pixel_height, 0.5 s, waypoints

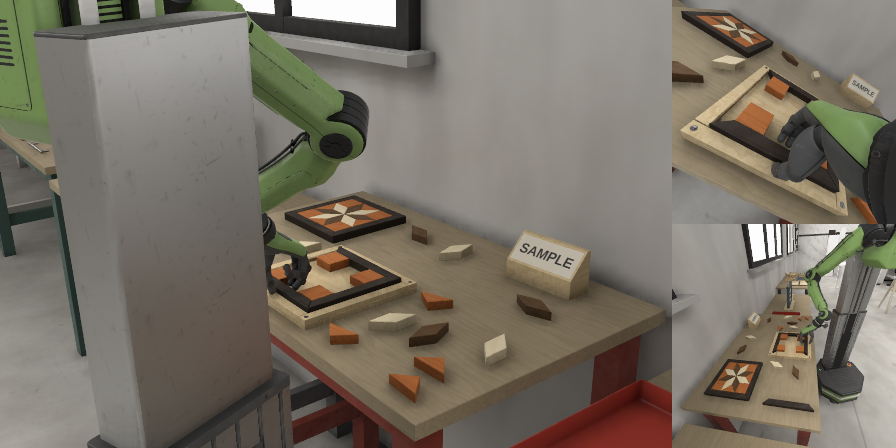R -130 646 1424, -7 99 7, 83 2 56, 33, tips 15 23 124, 23 71 126, 6 71 125, -10 40 66. Base. Camera 683, -1 34 94, 100 4 0

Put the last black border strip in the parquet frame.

R271263075510518496504t500498500i500502500m500502500r500500500 B500500500
